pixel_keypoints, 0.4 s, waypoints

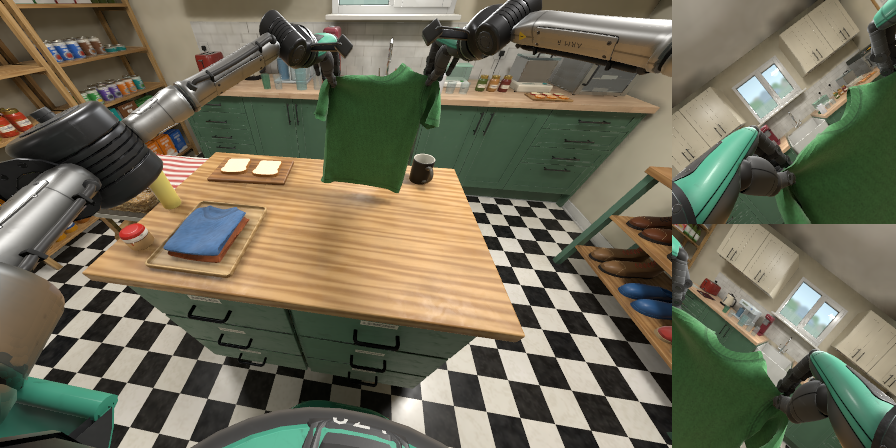R 230 -360 550, -4 22 97, -6 -97 22, 0, tips 15 39 124, 22 50 126, 7 48 126, -13 47 121, -28 49 109. L -5 -378 582, 22 18 96, -28 95 -12, 0, tips 15 -37 126, 22 -52 126, 3 -51 126, -13 -47 122, -28 -49 109. Base. Head 9 43. Camera 1418, 0 -71 -70

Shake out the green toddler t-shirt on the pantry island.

R618205503591289502590278502t504535482i497480490m498489493r500501500l500500500 L484220508t505461480i497522490m502510495r500499500l500499500 B500500500
